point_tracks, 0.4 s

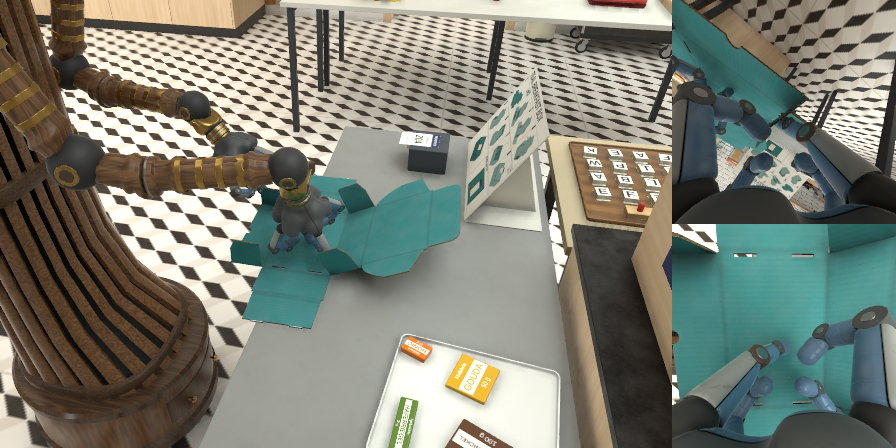R -61 36 1313, 12 52 85, 57 67 -48, 15, tips 0 -1 178, 34 0 132, 0 34 132, -34 0 132. L -173 -86 1427, 65 73 20, -65 39 65, 15, tips 0 0 178, 34 0 132, 0 -34 132, -34 0 132. Base. Camera 841, 0 -80 -60
0: (301.2, 211.2, 1.212)
1: (305.6, 233.0, 1.322)
2: (313.6, 243.0, 1.305)
3: (0.000, -0.001, 0.178)
4: (0.034, 0.000, 0.132)
5: (0.000, 0.034, 0.132)
6: (-0.034, 0.000, 0.132)
10: (237.2, 155.2, 1.402)
11: (264.9, 192.9, 1.438)
12: (272.5, 187.1, 1.415)
13: (0.000, 0.000, 0.178)
14: (0.034, 0.000, 0.132)
15: (0.000, -0.034, 0.132)
16: (-0.034, 0.000, 0.132)
base: (0.000, 0.000, 0.000)

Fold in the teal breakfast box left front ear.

0: (300.9, 214.7, 1.218)
1: (305.0, 236.1, 1.329)
2: (313.4, 246.6, 1.310)
3: (0.000, -0.003, 0.180)
4: (0.034, 0.000, 0.133)
5: (0.000, 0.035, 0.133)
10: (233.0, 169.6, 1.389)
11: (261.1, 207.2, 1.424)
12: (268.4, 201.9, 1.402)
13: (0.000, -0.002, 0.178)
15: (0.000, -0.034, 0.133)
